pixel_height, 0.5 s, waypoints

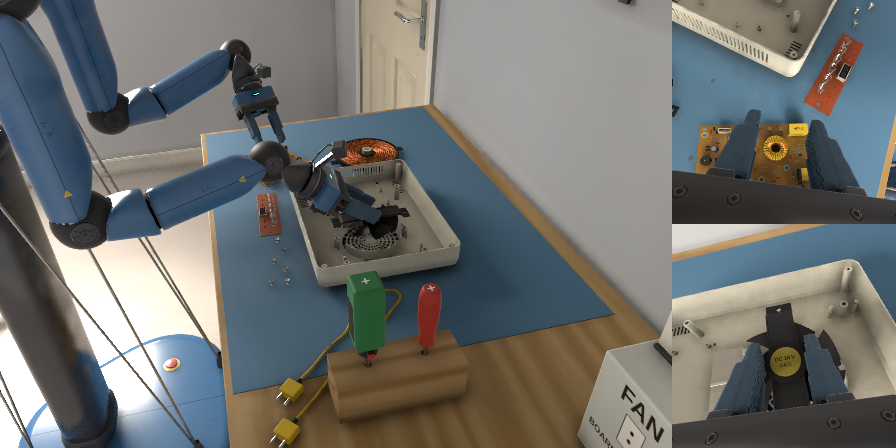R 46 605 916, 81 57 15, 19 0 -98, 39. L -174 594 1205, 36 72 -59, -86 1 -52, 45. Base. Camera 690, -2 57 82, 100 3 0

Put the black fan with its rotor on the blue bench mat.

R369195114500500500461 L269139096 B500500500
